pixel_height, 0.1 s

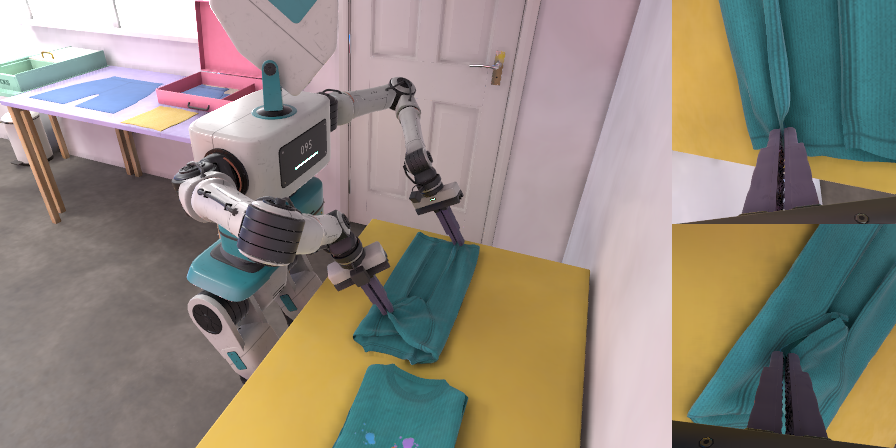R 107 773 842, 47 88 3, 88 -47 6, 4. L 337 784 1123, 47 85 -23, -77 53 37, 3. Base. Camera 811, -1 54 84, 100 1 0

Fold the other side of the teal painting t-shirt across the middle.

R384306039499500505510 L457239029503500505512 B500500500
